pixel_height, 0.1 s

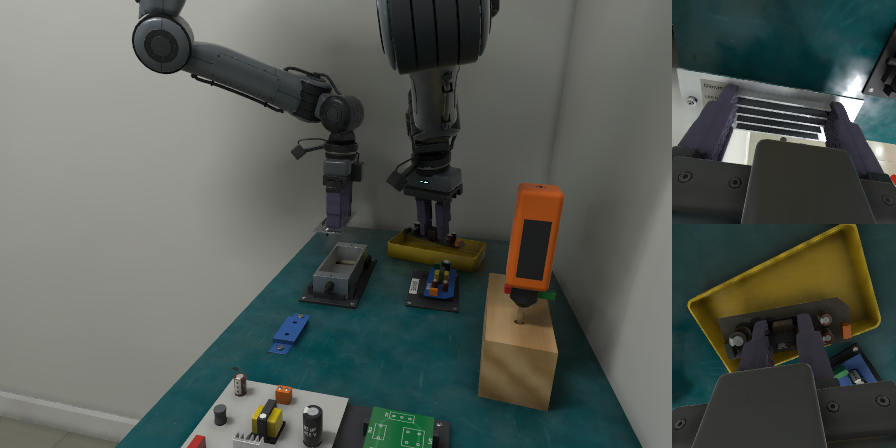R 192 266 833, 16 97 18, 75 0 -66, 25. L 12 269 923, 0 100 0, -24 0 -97, 80. Base. Camera 326, 0 30 95, 100 -2 0

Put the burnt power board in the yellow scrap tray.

R436237040500500500475 L338215058500500500490 B500500500
